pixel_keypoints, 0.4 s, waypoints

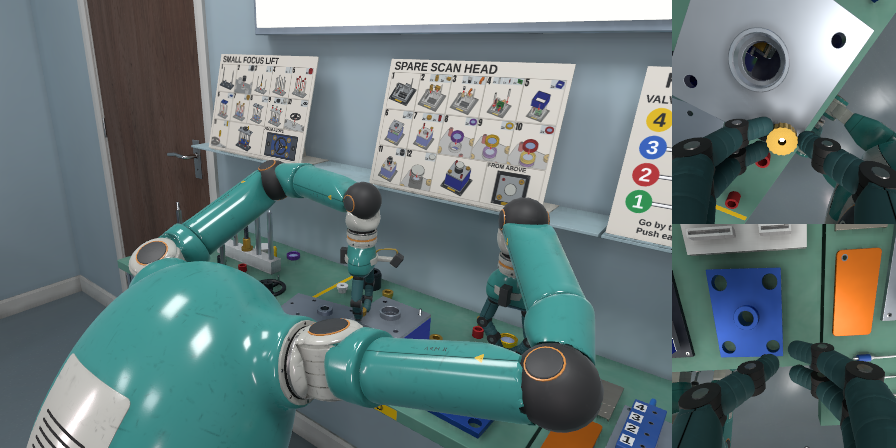R 293 214 866, 0 94 35, 76 23 -61, 7, tips 0 -13 146, 12 12 147, -12 12 147. L 50 175 1039, 0 94 34, -22 33 -92, 21, tips 0 20 145, 12 -17 146, -12 -20 146. Base. Camera 651, 0 -94 -34

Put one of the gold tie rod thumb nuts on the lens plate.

R676590500659678502676689498t500501500i500499500m500500500 L525545501529629507518620495t500501500i500500500m500500500 B500500500
